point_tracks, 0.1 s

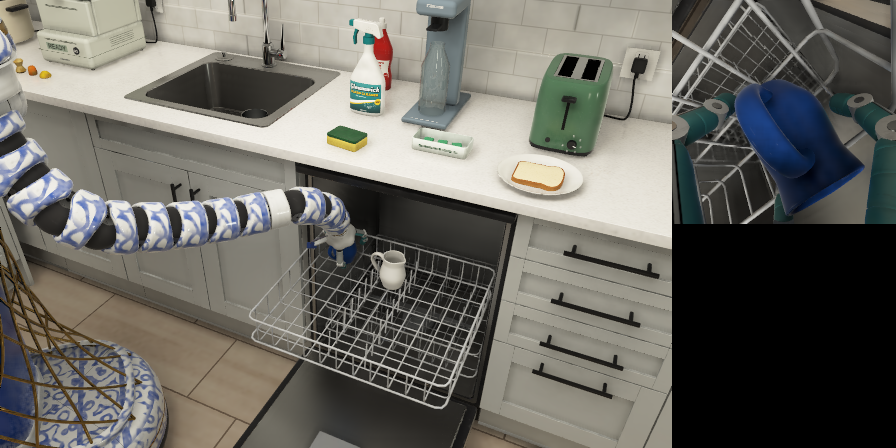R 29 74 1787, 16 42 89, 14 -91 40, 91, tips 0 -54 147, 46 27 147, -47 27 147. Camera 1106, 0 -83 -56
0: (338.7, 231.4, 1.680)
1: (342.2, 264.5, 1.765)
2: (347.1, 230.7, 1.809)
3: (0.000, -0.054, 0.147)
4: (0.046, 0.027, 0.147)
5: (-0.047, 0.027, 0.147)

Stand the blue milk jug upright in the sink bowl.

0: (338.8, 231.5, 1.680)
1: (342.4, 264.1, 1.766)
2: (347.3, 231.0, 1.809)
3: (0.000, -0.050, 0.147)
4: (0.043, 0.025, 0.147)
5: (-0.043, 0.025, 0.147)
